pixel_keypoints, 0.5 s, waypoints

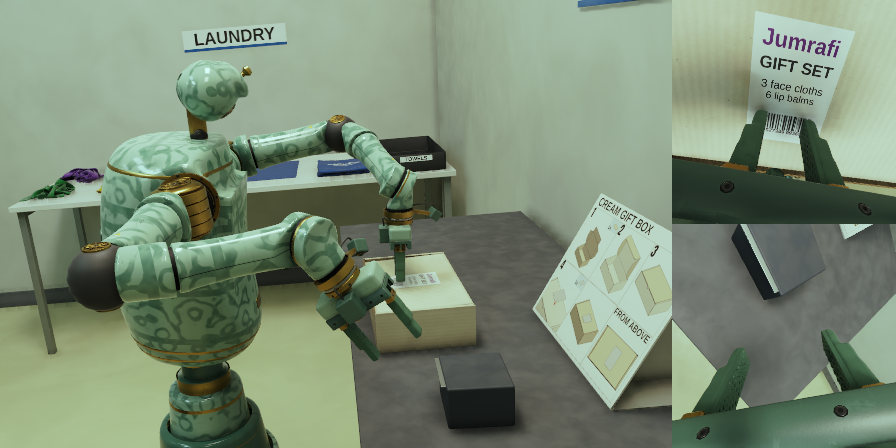R 88 180 1012, 63 74 23, 75 -52 -41, 71. L 146 112 1500, 5 96 26, -3 27 -96, 33. Base. Camera 638, -8 -96 -27

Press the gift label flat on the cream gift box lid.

R508588500 L554502502 B500500500
